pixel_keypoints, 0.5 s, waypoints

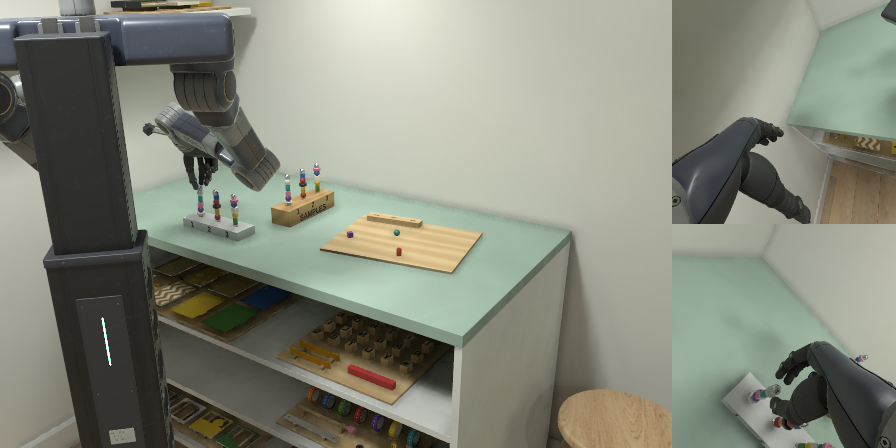R -390 -118 1868, 3 93 36, 38 -34 86, 25, tips 15 27 125, 24 67 126, 6 67 126, -10 40 66, -22 39 60. L -713 -169 1703, 2 93 36, 17 35 -92, 96, tips 15 12 123, 21 -106 124, 4 -106 125, -13 -107 122, -28 -104 102. Base. Camera 683, -2 -93 -36

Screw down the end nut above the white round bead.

R360382503361445504368440500t500505500i500494500m500495500r500500499l500500500 L220334500 B500500500
